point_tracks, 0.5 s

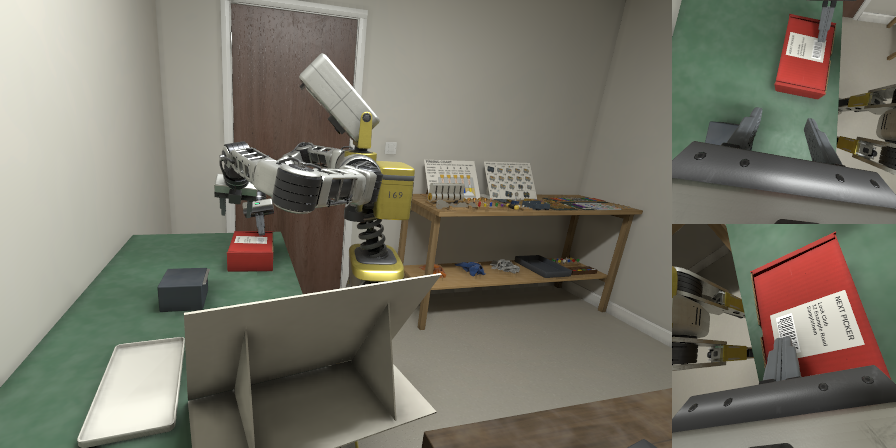R -279 29 1368, 19 92 -34, -98 16 -11, 0. L -291 -35 1064, -21 66 72, 98 10 19, 60. Base. Camera 517, 6 -96 -28
0: (256.9, 201.8, 1.408)
1: (263.3, 230.3, 1.369)
2: (257.9, 231.2, 1.367)
10: (235.8, 180.3, 0.977)
11: (249.4, 212.3, 1.072)
12: (221.1, 209.5, 1.056)
base: (0.000, 0.000, 0.000)

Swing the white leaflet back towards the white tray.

0: (256.5, 177.0, 1.458)
1: (267.3, 204.6, 1.430)
2: (250.1, 207.1, 1.437)
10: (235.9, 180.0, 0.977)
11: (249.4, 212.0, 1.072)
12: (221.2, 209.2, 1.056)
